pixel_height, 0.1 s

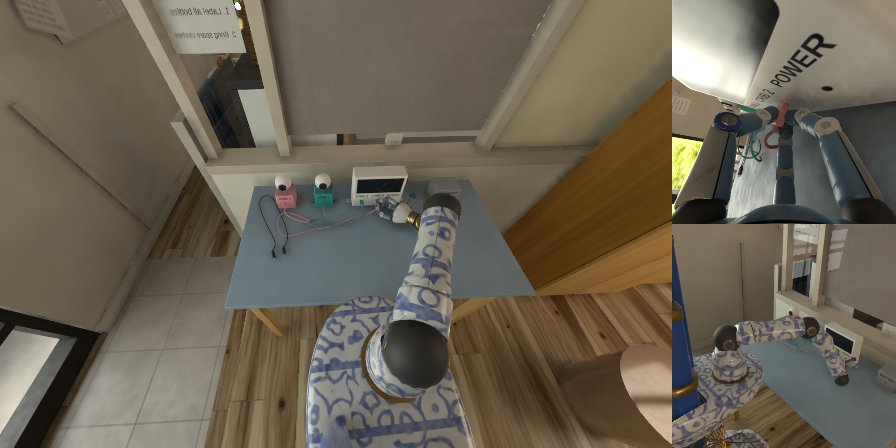R 191 749 674, -76 15 63, 7 99 -15, 3, tips 0 -15 145, 5 5 146, -4 5 145. Base. Camera 786, 0 80 60, 100 0 0

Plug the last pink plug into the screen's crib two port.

R377203037500501500530t500528482i468480469m531480470
